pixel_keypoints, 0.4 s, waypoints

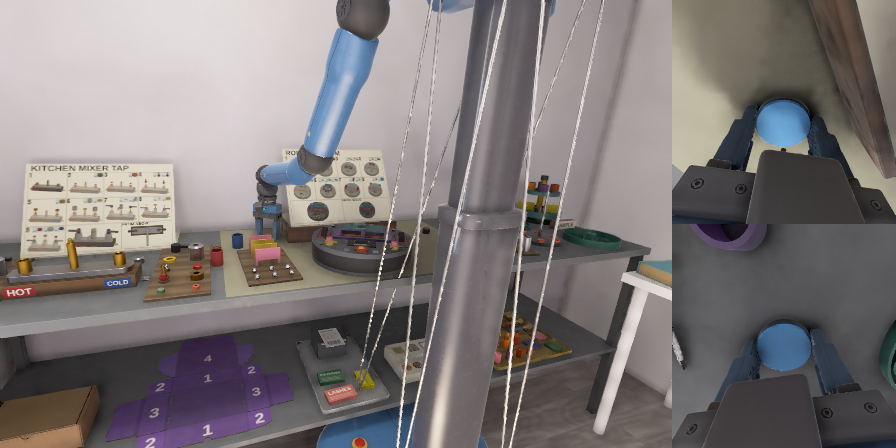R 656 17 1509, -4 96 28, 75 -16 65, 57. L -252 43 1287, -4 96 28, 95 13 -30, 57. Base. Camera 422, 4 -96 -28

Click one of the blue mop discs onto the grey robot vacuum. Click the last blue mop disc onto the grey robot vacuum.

R656433480648477483654473478 L431435481440485483423482479 B500500500
